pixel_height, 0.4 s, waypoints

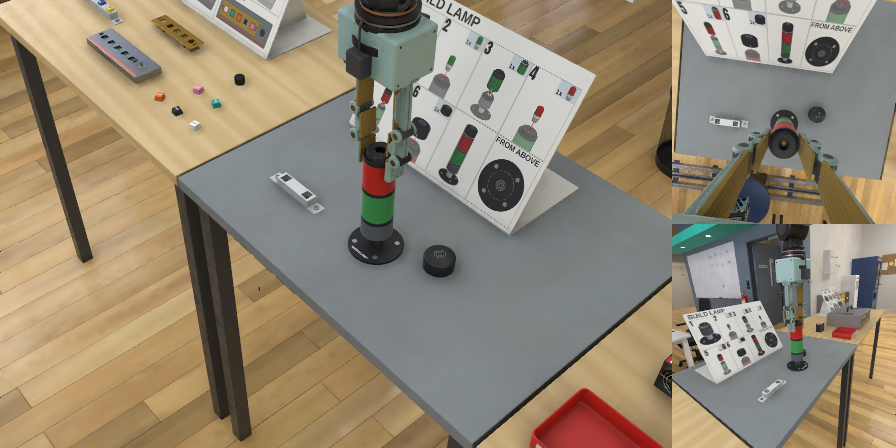R 70 812 1004, 0 100 0, 65 0 -76, 53. Base. Camera 1009, 0 69 72, 100 0 0

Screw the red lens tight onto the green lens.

R379154197500502500513 B500500500
